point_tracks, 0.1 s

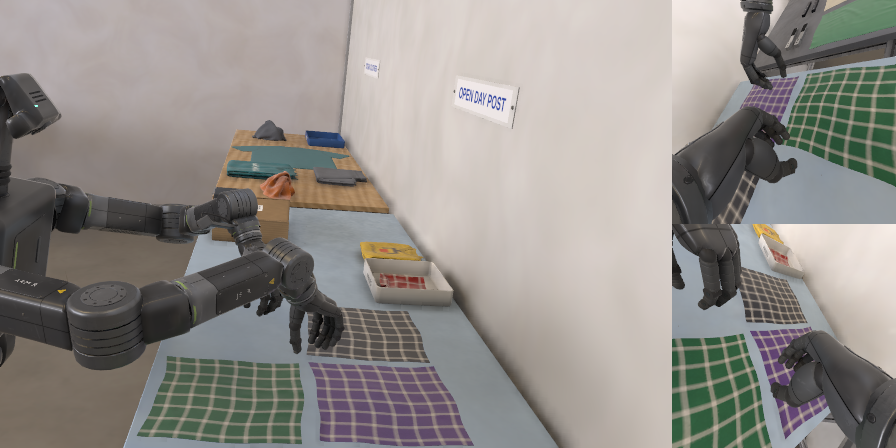R -57 226 1176, -14 94 32, 63 -16 76, 32, tips 15 23 124, 21 70 126, 4 70 125, -12 71 122, -28 72 109. L -174 174 1316, -13 97 22, -75 -24 61, 31, tips 15 -24 124, 21 -70 125, 4 -70 125, -13 -71 122, -27 -72 109. Base. Camera 674, 10 -96 -28
0: (313.7, 284.6, 1.137)
1: (296.2, 345.8, 1.156)
2: (314.1, 337.4, 1.195)
3: (0.015, 0.023, 0.124)
4: (0.021, 0.070, 0.126)
5: (0.004, 0.070, 0.125)
6: (-0.012, 0.071, 0.122)
7: (-0.028, 0.072, 0.109)
10: (259.7, 250.9, 1.289)
11: (245.7, 300.9, 1.331)
12: (261.8, 308.7, 1.300)
13: (0.015, -0.024, 0.124)
14: (0.021, -0.070, 0.125)
15: (0.004, -0.070, 0.125)
16: (-0.013, -0.071, 0.122)
17: (-0.027, -0.072, 0.109)
base: (0.000, 0.000, 0.000)

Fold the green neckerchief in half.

0: (311.2, 288.7, 1.142)
1: (295.2, 350.7, 1.157)
2: (310.6, 341.0, 1.200)
7: (-0.028, 0.073, 0.109)
10: (244.7, 257.3, 1.269)
11: (232.5, 307.1, 1.316)
12: (246.0, 316.0, 1.279)
13: (0.015, -0.023, 0.124)
